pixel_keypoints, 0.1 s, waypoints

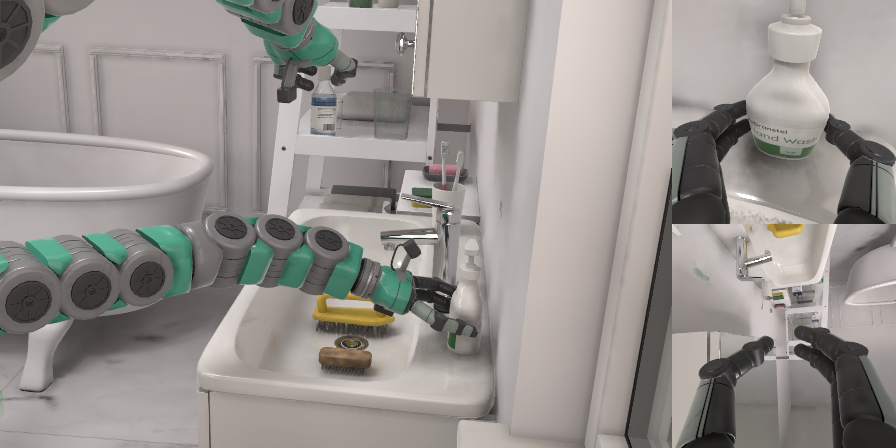R -20 -204 1090, 22 21 95, -96 -12 25, 22, tips 0 -20 145, 12 19 147, -12 19 147. L 196 141 1213, 93 36 10, -2 33 -95, 75, tips 0 48 145, 12 -43 147, -12 -44 146. Camera 578, 3 -94 -33

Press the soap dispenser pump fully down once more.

R462223500501281499470278501t500500500i500501500m500500500 L553593500628655498620613501t500502500i500499500m500499500
